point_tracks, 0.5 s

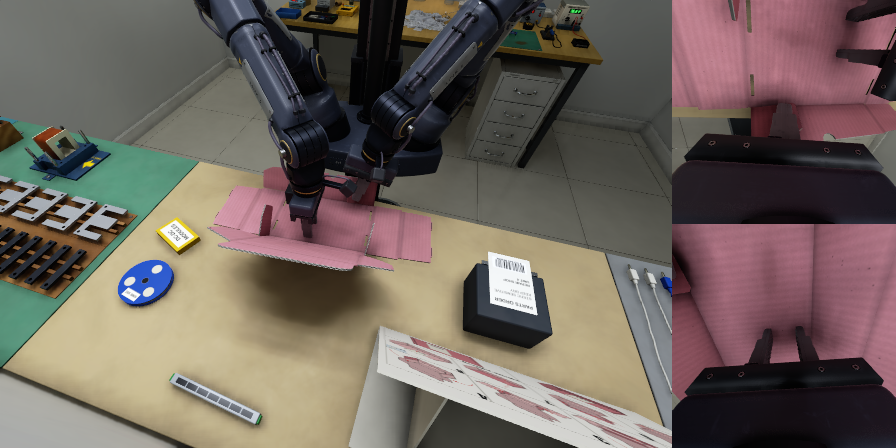R -60 4 701, -2 65 76, -21 74 -64, 33. L 52 -71 735, -26 60 76, -94 -32 -7, 0. Base. Camera 554, 2 -64 -76
0: (306.5, 187.0, 0.609)
1: (312.2, 216.7, 0.717)
2: (306.2, 233.6, 0.684)
10: (373.7, 156.3, 0.644)
11: (352.4, 192.6, 0.734)
12: (360.0, 195.3, 0.735)
base: (0.000, 0.000, 0.000)

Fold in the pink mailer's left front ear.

0: (303.8, 173.4, 0.589)
1: (308.3, 211.0, 0.687)
2: (305.7, 217.3, 0.674)
10: (377.4, 137.2, 0.578)
11: (347.0, 175.9, 0.671)
12: (369.6, 185.4, 0.671)
